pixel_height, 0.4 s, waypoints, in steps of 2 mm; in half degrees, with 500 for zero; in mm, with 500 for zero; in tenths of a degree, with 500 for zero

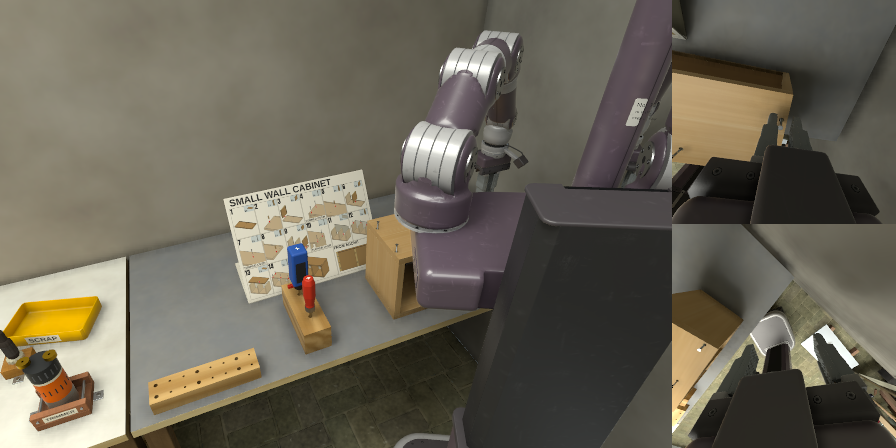R 653 538 899, 0 100 -1, 96 0 -29, 80. L 418 618 1041, 0 100 0, 93 0 37, 20. Base. Camera 1659, -1 57 82, 100 2 0

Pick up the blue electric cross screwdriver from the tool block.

R602191561500500500500 L484190521499499500500 B500500499
